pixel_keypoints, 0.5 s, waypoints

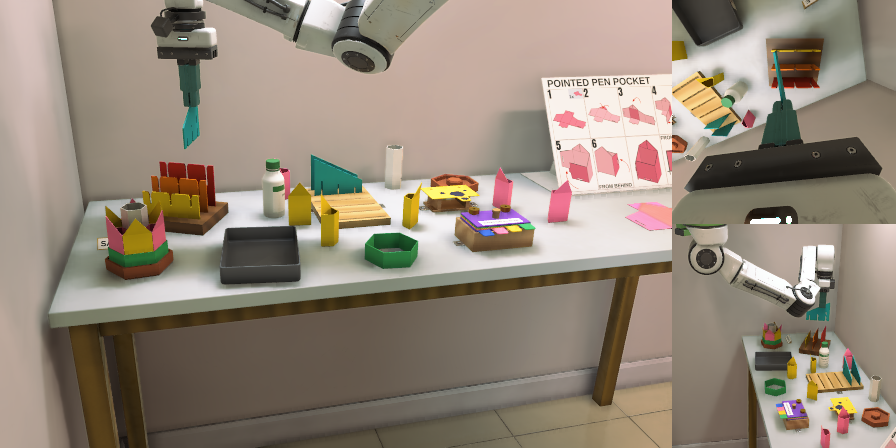R -262 -227 1121, -1 93 37, -100 -3 4, 1. Base. Camera 443, 1 -93 -38

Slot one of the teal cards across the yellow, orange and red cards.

R338242511346343509339341511 B500500500
